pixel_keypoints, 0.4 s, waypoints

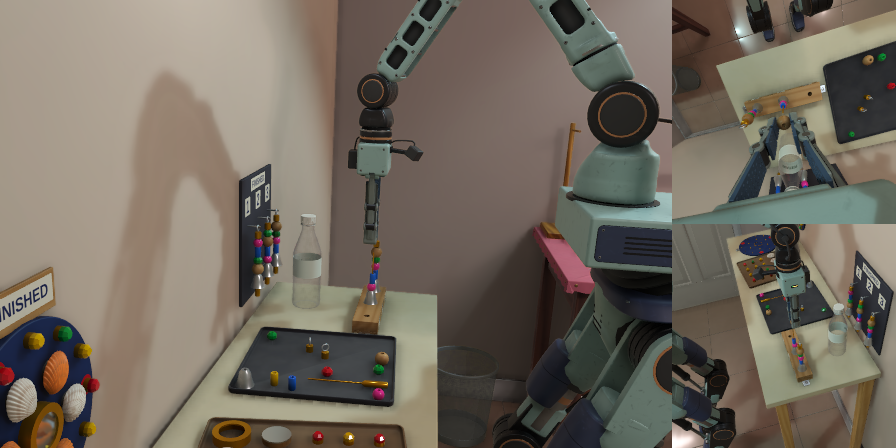R 71 16 1309, -4 97 23, -15 22 -96, 22. Base. Camera 499, 4 -97 -24

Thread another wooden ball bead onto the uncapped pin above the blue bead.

R540430501537515493536519509 B500500500
